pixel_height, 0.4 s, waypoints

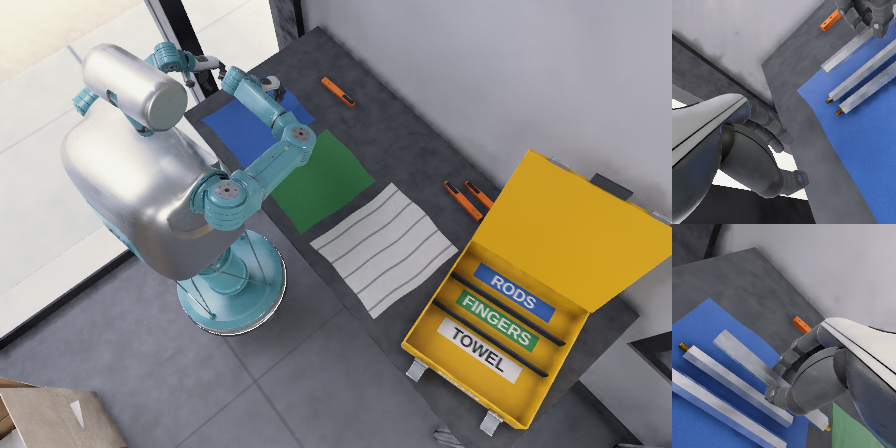R -271 1269 989, 0 100 0, 77 0 63, 13, tips 15 32 124, 21 60 125, 4 61 125. L -468 1255 1062, -1 100 1, -71 0 -71, 36, tips 15 -21 124, 21 -72 125, 4 -72 125. Base. Camera 1339, -4 92 39, 100 4 0

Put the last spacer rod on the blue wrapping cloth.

R264103054500499500487t501513496i499491497m500496498 L215081084500500500501t500501500i500500500m500500500 B500500500
